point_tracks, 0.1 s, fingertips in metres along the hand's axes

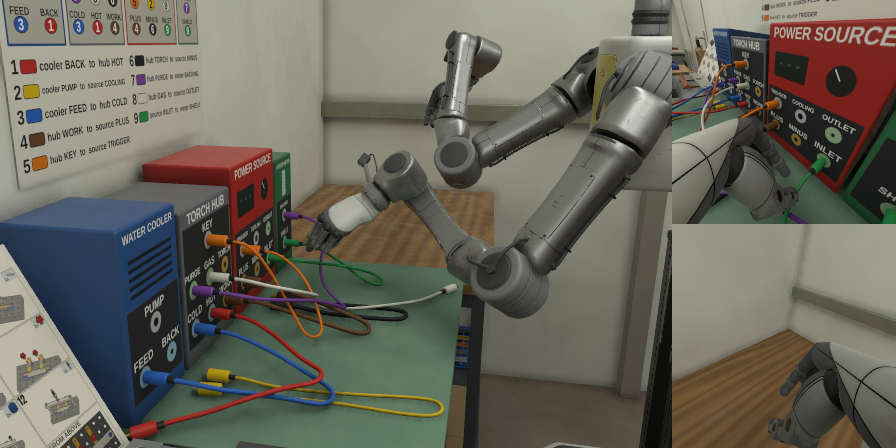R 263 -286 1832, -41 90 13, -21 -23 95, 18, tips 15 27 134, 16 75 136, 7 47 80, -11 43 71. L -41 43 1373, -48 64 61, 63 -23 74, 6, tips 16 -35 134, 17 -66 135, 7 -47 80, -11 -43 71. Base. Camera 507, 0 -96 -27
0: (447.9, 80.4, 1.816)
1: (431.8, 121.1, 1.814)
2: (427.1, 119.9, 1.850)
3 thumb: (0.015, 0.027, 0.134)
4 index: (0.016, 0.075, 0.136)
5 middle: (0.007, 0.047, 0.080)
6 ring: (-0.011, 0.043, 0.071)
10: (343.3, 206.1, 1.301)
11: (319.5, 241.9, 1.383)
12: (311.4, 245.1, 1.364)
13 thumb: (0.016, -0.035, 0.134)
14 index: (0.017, -0.066, 0.135)
15 middle: (0.007, -0.047, 0.080)
16 ring: (-0.011, -0.043, 0.071)
base: (0.000, 0.000, 0.000)

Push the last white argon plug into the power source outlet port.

0: (448.0, 80.4, 1.816)
1: (431.8, 121.0, 1.814)
2: (427.1, 119.9, 1.850)
4 index: (0.016, 0.076, 0.136)
10: (349.4, 208.0, 1.286)
11: (330.6, 243.2, 1.376)
12: (320.5, 246.2, 1.358)
13 thumb: (0.016, -0.033, 0.134)
14 index: (0.017, -0.068, 0.135)
15 middle: (0.007, -0.047, 0.081)
